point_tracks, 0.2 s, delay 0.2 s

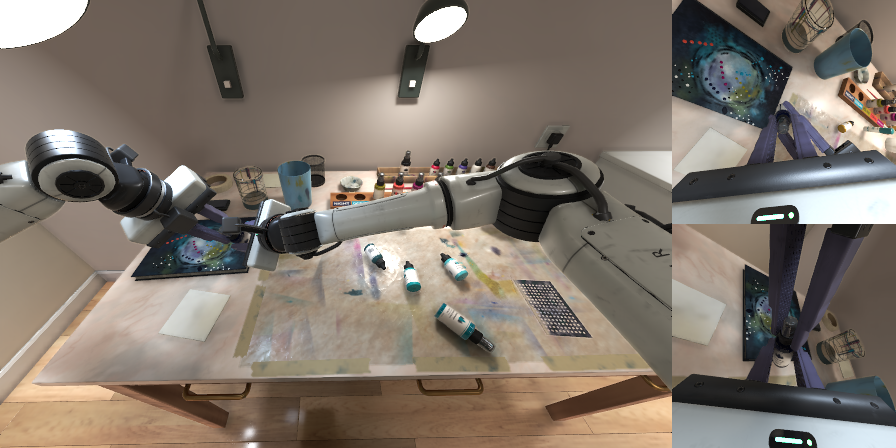R -227 34 533, -68 9 73, 18 -95 27, 32. L -232 18 487, 22 31 92, 70 -71 7, 26. Base. Head -2 42. Camera 459, 0 -74 -67
0: (261.8, 234.7, 0.446)
1: (236.5, 247.9, 0.526)
2: (242.9, 226.7, 0.540)
10: (180.8, 211.1, 0.377)
11: (235.9, 223.6, 0.489)
12: (220.4, 238.7, 0.486)
base: (0.000, 0.000, 0.000)
head: (-0.034, 0.732)

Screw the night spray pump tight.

0: (261.7, 234.8, 0.445)
1: (236.9, 246.4, 0.527)
2: (242.4, 228.2, 0.539)
10: (180.4, 210.9, 0.376)
11: (234.2, 225.1, 0.488)
12: (221.7, 237.1, 0.486)
head: (-0.032, 0.731)
